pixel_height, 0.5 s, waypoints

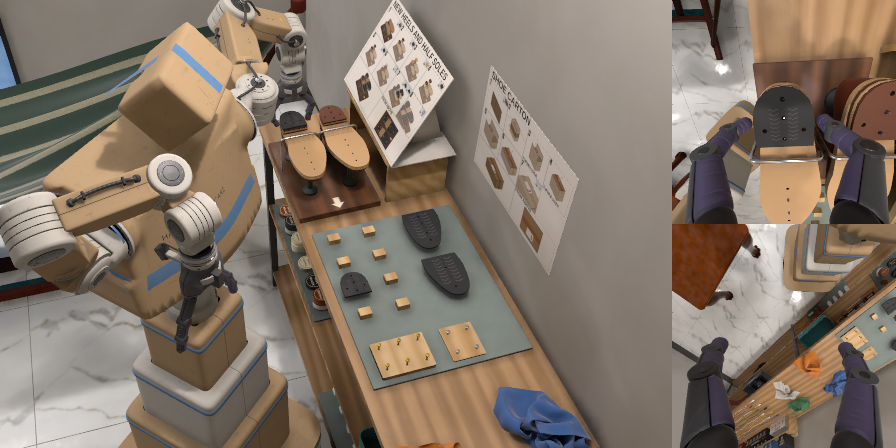R -207 1119 870, 0 100 0, 51 0 86, 126, tips 0 -74 146, 0 74 147. L -107 1465 1852, 0 100 3, 95 -1 31, 76, tips 0 47 146, 0 -46 146. Base. Camera 1619, 1 72 70, 100 -1 0

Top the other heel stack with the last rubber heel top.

R207314500500500500500t500500500i500500500 L305126178499500500501t500500500i500500500 B500500500
